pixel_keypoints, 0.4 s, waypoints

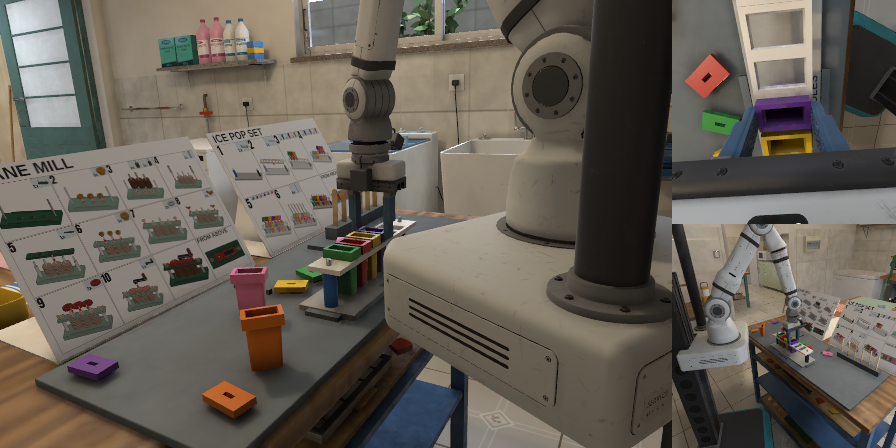R 64 9 889, 5 96 27, 86 10 -50, 51. Base. Camera 1171, -5 -96 -26

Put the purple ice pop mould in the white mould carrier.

R533405500514503504557511496 B500500500
